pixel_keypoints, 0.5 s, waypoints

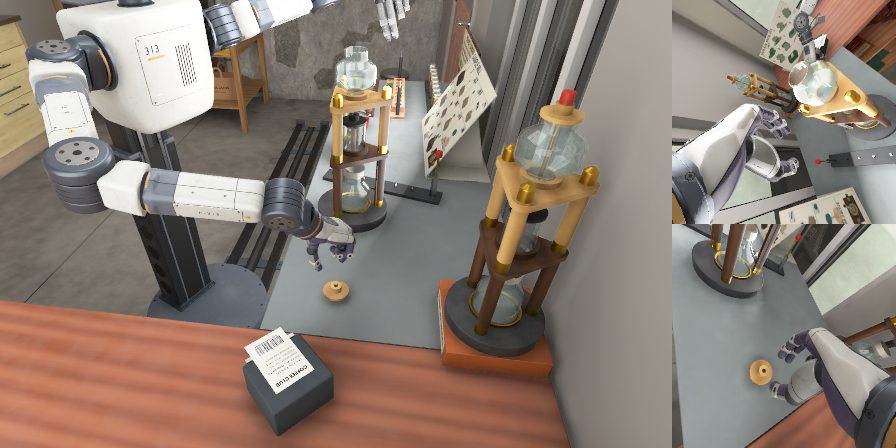R -14 76 873, 0 79 61, 80 -37 48, 39, tips 15 20 124, 23 74 125, 6 74 125, -10 40 66, -22 39 60. L 134 -472 1011, 31 77 56, 5 -60 80, 40, tips 15 -19 124, 24 -74 125, 6 -75 125, -10 -40 65, -21 -39 59. Base. Camera 710, 0 -79 -61

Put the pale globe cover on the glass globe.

R500515555488587549511568551t500500500i500500500m500500500r500500500l501500500 L578145591577214589576224589t500503500i500499500m500498500r499500501l500500501 B500500500
